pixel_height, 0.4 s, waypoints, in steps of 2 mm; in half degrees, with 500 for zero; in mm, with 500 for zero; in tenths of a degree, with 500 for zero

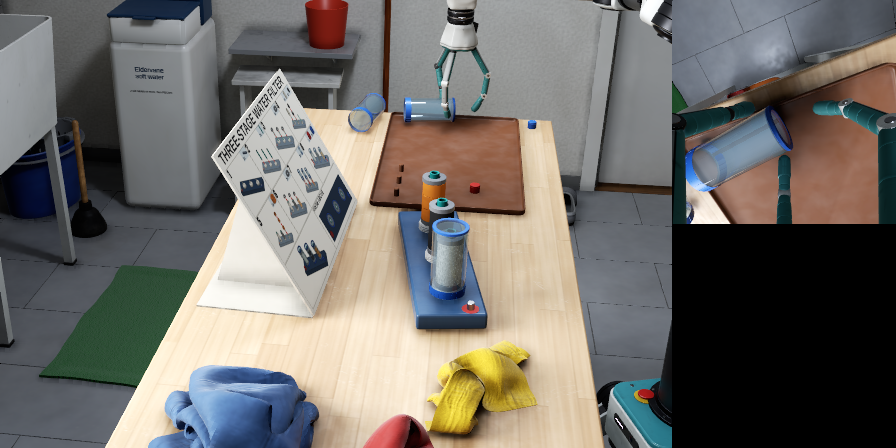R 281 783 2129, 0 100 0, 52 0 -86, 75, tips 0 -44 200, 38 21 199, -38 23 199. Base. Camera 1642, 0 46 89, 100 0 0

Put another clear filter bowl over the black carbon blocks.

R454106429500500500490t500505500i496498500m504497500 B500500500
